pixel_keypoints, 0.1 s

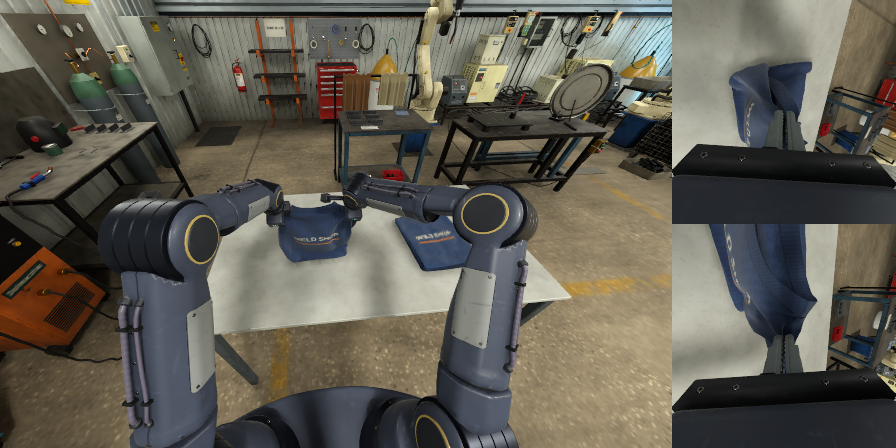R 46 -48 804, -7 19 98, -9 -98 18, 3. L -193 -31 787, -6 20 98, -9 -98 19, 3. Base. Camera 1607, 0 -73 -68

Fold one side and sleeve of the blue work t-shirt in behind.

R517477485513491488512487486 L437485484444495485444499488 B500500500
